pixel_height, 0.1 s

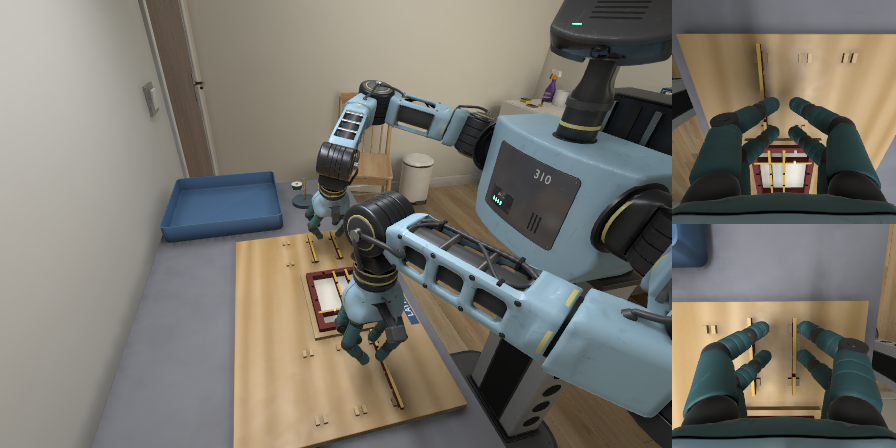R -14 461 687, -8 94 33, 97 0 24, 29, tips 19 -23 131, 19 23 131, -19 23 131, -19 -23 131. L 58 439 326, 1 100 -5, -97 -1 -23, 9, tips 19 13 131, 19 -12 131, -19 -13 131, -19 13 131. Base. Camera 518, 1 55 84, 100 -2 0

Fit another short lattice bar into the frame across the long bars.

R327227057501500500499t500500500i500500500m500500500r500500500 L376362082508500501501t500500500i500500500m500500500r500500500 B500500500
